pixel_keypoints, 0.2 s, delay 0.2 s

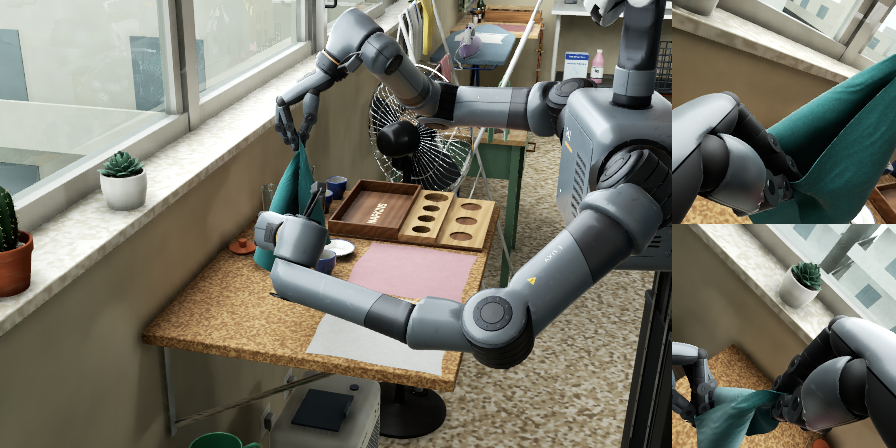R -68 -151 1492, 0 95 32, -100 0 1, 0, tips 15 44 124, 24 52 125, 6 54 125, -13 48 121. L -78 8 1504, 36 8 93, 92 15 -36, 0, tips 11 -43 123, 23 -45 123, 6 -53 126, -13 -47 121. Base. Camera 794, 0 -92 -39

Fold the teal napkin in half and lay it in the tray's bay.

R468282501t507534482i498478490m500488494r500500500 L438470482467496483457494483t510468483i498516492m500513493r500499500 B500500500
